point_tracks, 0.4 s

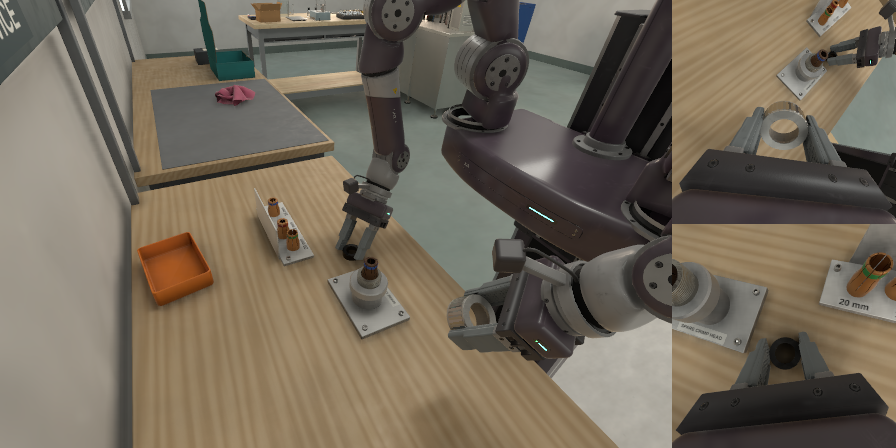R 33 57 774, -39 91 12, -78 -40 48, 41. L 173 120 441, -43 35 83, 51 -66 54, 54. Base. Camera 539, 2 -79 -61
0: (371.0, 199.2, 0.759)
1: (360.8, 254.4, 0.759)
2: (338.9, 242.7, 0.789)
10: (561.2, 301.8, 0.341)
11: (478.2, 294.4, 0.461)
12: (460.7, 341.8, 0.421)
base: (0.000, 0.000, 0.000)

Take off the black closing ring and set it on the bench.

0: (371.2, 199.6, 0.759)
1: (363.9, 256.4, 0.755)
2: (336.6, 241.7, 0.792)
10: (561.3, 301.7, 0.341)
11: (477.1, 297.2, 0.458)
12: (462.0, 338.2, 0.423)
